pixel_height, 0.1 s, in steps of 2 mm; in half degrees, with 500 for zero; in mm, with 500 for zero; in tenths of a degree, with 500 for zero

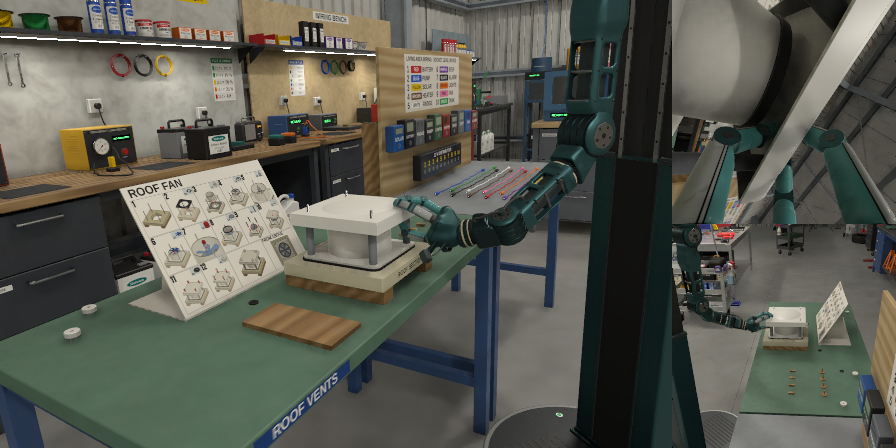R 128 259 1115, -80 -42 44, 37 -91 -18, 2, tips 0 -14 150, 6 3 148, -6 3 148. Base. Camera 1233, -2 26 97, 100 6 0

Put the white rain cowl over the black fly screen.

R398204487500501499499t500516491i484491488m516491488 B500500500
